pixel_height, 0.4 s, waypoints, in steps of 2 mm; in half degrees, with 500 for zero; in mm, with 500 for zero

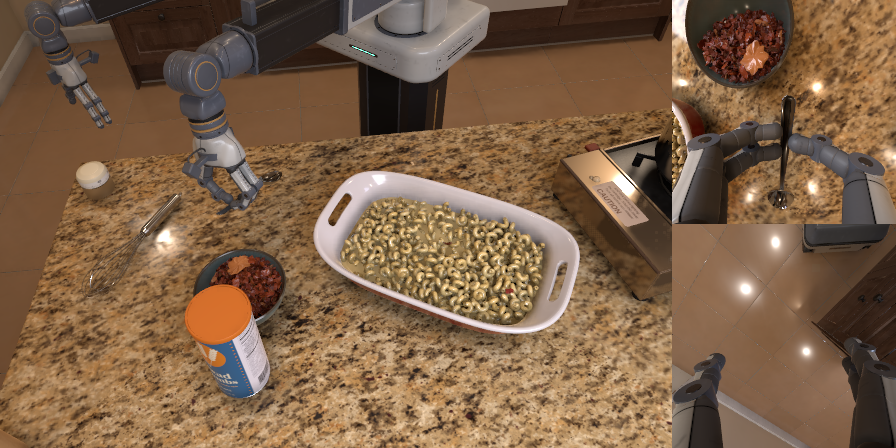R -684 817 1126, 0 100 0, 75 0 -66, 126, tips 0 -75 146, 12 74 147, -12 74 147. L -221 697 659, 10 97 -20, -89 18 42, 5, tips 0 13 129, 12 -9 130, -12 -9 130. Camera 1712, -5 76 65, 100 6 0

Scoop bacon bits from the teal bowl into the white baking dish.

R086109447 L209204525480542504495t500498498i500501499m500504497
